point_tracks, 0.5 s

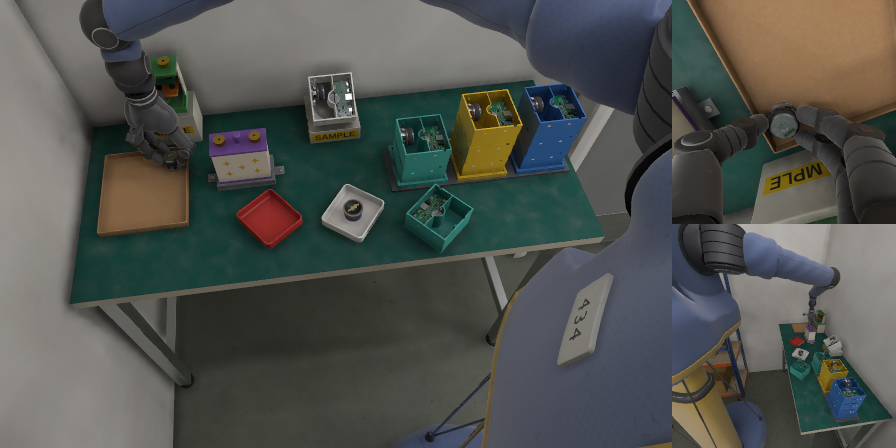R -376 -156 1205, 2 52 86, -94 -27 19, 31, tips 0 -30 177, 15 23 178, -15 25 178. Base. Camera 980, -1 -52 -85
0: (151.9, 117.7, 1.102)
1: (178.6, 156.9, 1.200)
2: (158.7, 151.3, 1.210)
3: (0.000, -0.030, 0.177)
4: (0.015, 0.023, 0.178)
5: (-0.015, 0.025, 0.178)
base: (0.000, 0.000, 0.000)

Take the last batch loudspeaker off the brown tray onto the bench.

0: (150.7, 114.3, 1.091)
1: (173.9, 153.1, 1.191)
2: (160.5, 149.7, 1.196)
3: (0.000, -0.019, 0.174)
4: (0.015, 0.015, 0.176)
5: (-0.015, 0.018, 0.176)
